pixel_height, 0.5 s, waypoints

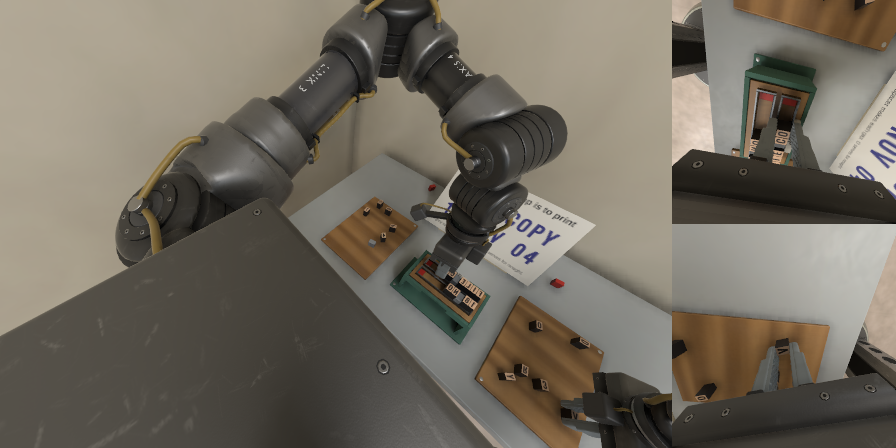R 415 515 -38, 0 100 1, -46 1 -89, 17. L 236 446 210, 8 99 -9, 71 0 70, 21. Base. Camera 550, 0 81 59, 100 0 0

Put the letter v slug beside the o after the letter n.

R585405087500501500483 L441258125501506500500
